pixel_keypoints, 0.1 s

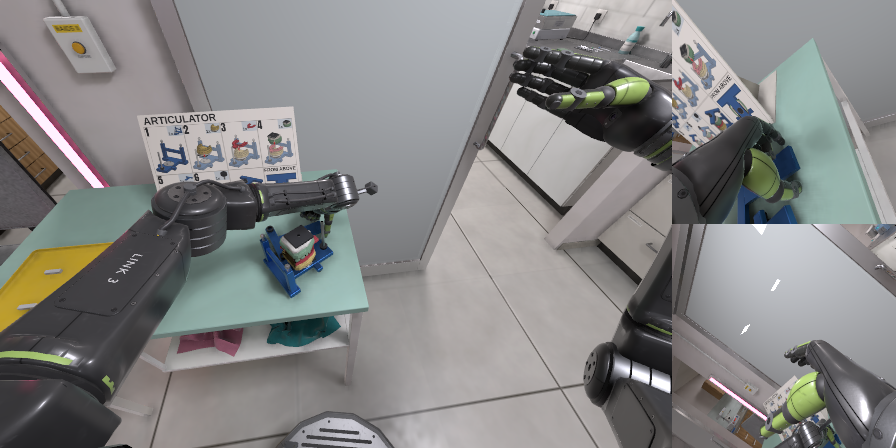R 256 -182 320, -98 -19 4, 17 -79 59, 96, tips 15 -12 123, 21 106 124, 4 106 125, -13 107 122, -28 104 102. L -49 3 760, -12 73 67, 49 64 -60, 40, tips 15 -9 124, 15 -84 125, 6 -44 74, -10 -40 66, -21 -39 60. Base. Camera 568, 0 -69 -73

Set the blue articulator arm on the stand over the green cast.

R802304500719316500691251500 L486452502488512498477489505t500500500i500500500m500500499l500500500 B500500500
